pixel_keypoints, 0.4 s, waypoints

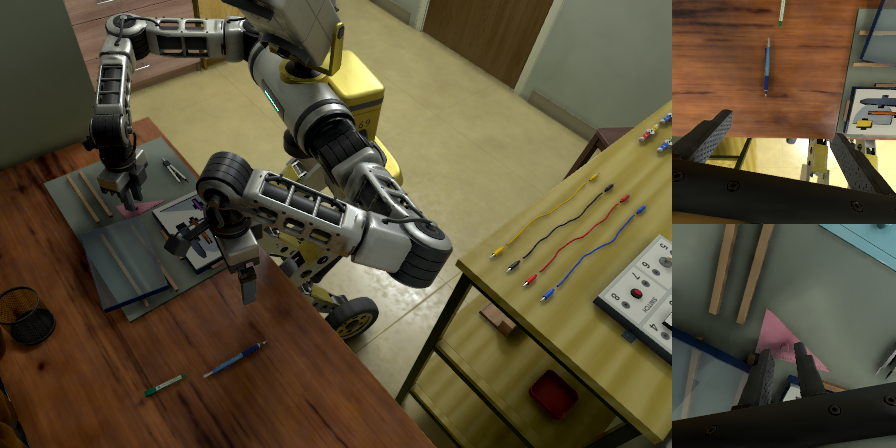R -469 -53 1121, -10 63 77, 26 -73 63, 24. L -167 74 803, -9 63 77, -46 -71 53, 110. Base. Camera 1586, 9 -63 -77

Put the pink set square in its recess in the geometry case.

R287415511 B500500500
